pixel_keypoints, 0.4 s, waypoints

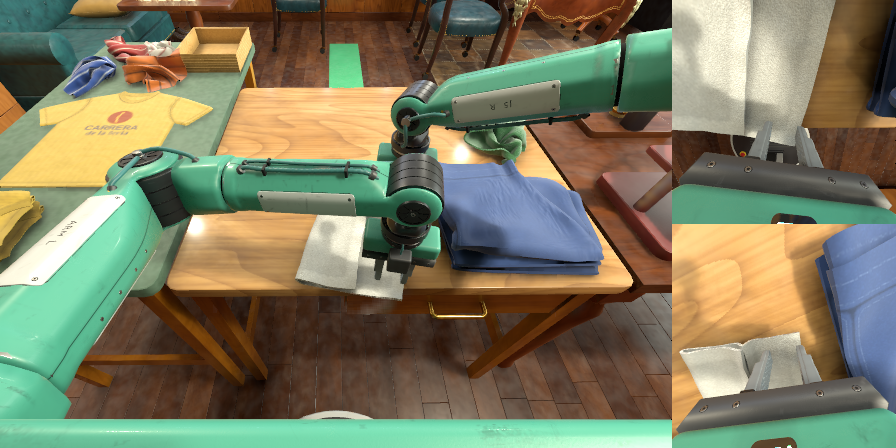R 137 -60 676, 0 65 76, 98 15 -13, 36. L 99 89 551, 0 64 77, 98 14 -11, 35. Base. Head 0 50. Camera 1296, 0 -64 -77

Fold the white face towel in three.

R569402520547464519573469518 L563522526567584522538576522 B500500500
